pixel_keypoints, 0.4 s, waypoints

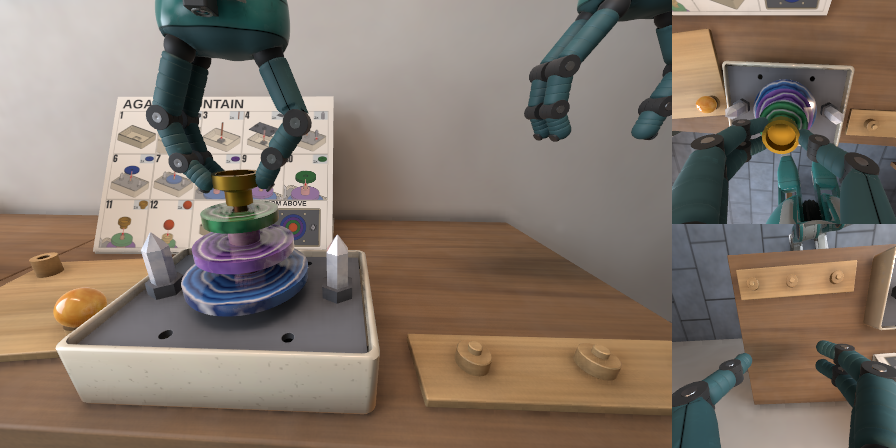R 258 -99 252, 0 93 36, -100 -2 5, 70, tips 0 -44 146, 12 43 146, -12 43 147. L -83 -44 222, -4 93 35, 100 6 -3, 29, tips 0 22 144, 12 -24 146, -12 -24 146. Base. Head -9 21. Camera 209, 0 -94 -35

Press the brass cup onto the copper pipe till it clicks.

R813126504811349502711349500t500500500i500500500m500500500 L389174505424430504383427502t500501500i500499500m500499500 B499500500
